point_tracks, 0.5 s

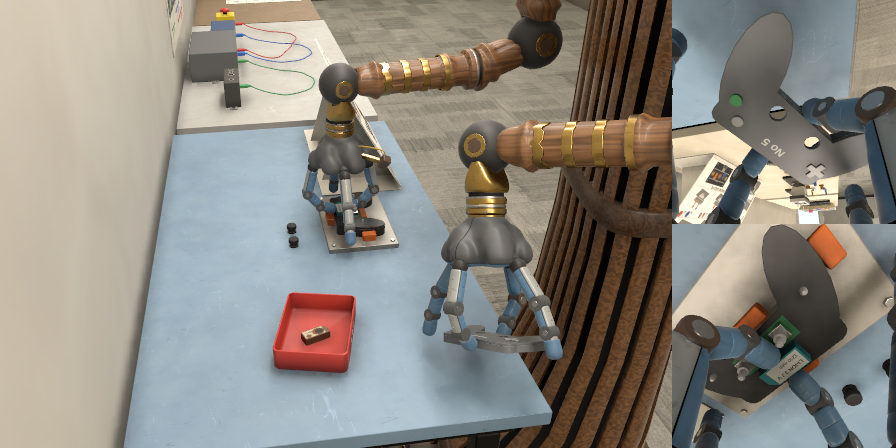R 11 -29 1473, 2 87 49, -99 8 -12, 19, tips 0 -18 162, 125 0 174, 0 20 162, -117 0 177. L 224 168 1016, 0 100 1, 79 -1 62, 51, tips 0 36 178, 116 0 177, 0 -35 178, -116 0 177. Base. Camera 740, -2 -87 -49
0: (339.5, 159.0, 1.414)
1: (349.0, 209.0, 1.475)
2: (331.2, 210.5, 1.471)
3: (0.000, -0.018, 0.162)
4: (0.125, 0.000, 0.174)
5: (0.000, 0.020, 0.162)
6: (-0.117, 0.000, 0.177)
10: (485.1, 255.6, 1.015)
11: (500.1, 333.4, 1.038)
12: (469.1, 338.7, 0.994)
13: (0.000, 0.036, 0.178)
14: (0.116, 0.000, 0.177)
15: (0.000, -0.035, 0.178)
16: (-0.116, 0.000, 0.177)
base: (0.000, 0.000, 0.000)

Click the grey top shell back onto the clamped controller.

0: (339.5, 159.0, 1.414)
1: (352.2, 208.8, 1.476)
2: (328.1, 210.8, 1.470)
3: (0.000, -0.026, 0.163)
4: (0.141, 0.000, 0.162)
5: (0.000, 0.026, 0.162)
6: (-0.139, 0.000, 0.162)
10: (485.1, 255.3, 1.015)
11: (497.1, 333.7, 1.033)
12: (472.4, 337.9, 0.999)
13: (0.000, 0.006, 0.162)
15: (0.000, 0.008, 0.153)
